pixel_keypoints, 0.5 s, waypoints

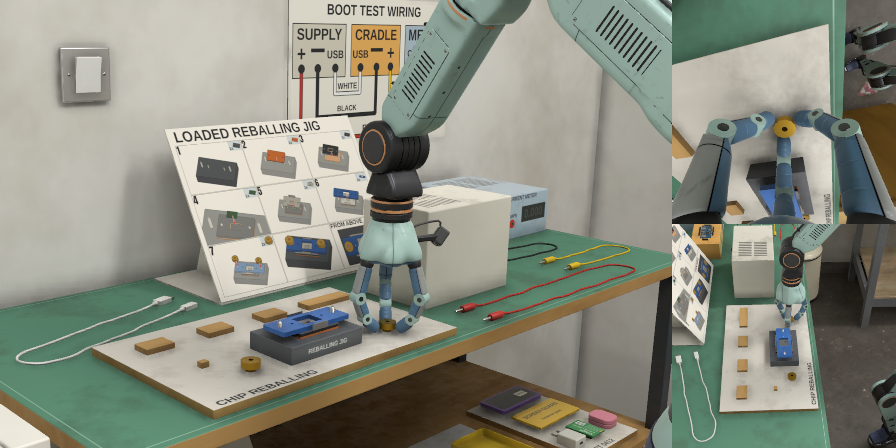R 73 138 1311, -3 98 22, 3 22 -98, 28, tips 0 -21 146, 20 11 146, -19 11 146. Camera 445, 2 -98 -22

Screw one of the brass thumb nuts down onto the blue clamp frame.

R553520499549636493550646507t500506499i494497498m506497498
